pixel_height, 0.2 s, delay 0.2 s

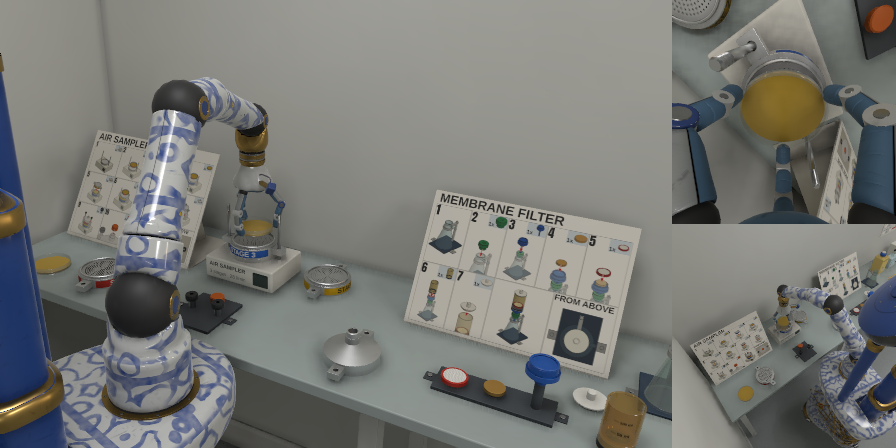R -176 583 1359, 0 100 0, -100 0 -7, 89, tips 0 -53 146, 45 25 147, -45 25 147. Base. Camera 724, 2 39 92, 100 -4 0

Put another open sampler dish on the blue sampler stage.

R253232114500500500485t500508499i489493499m510494499 B500500500
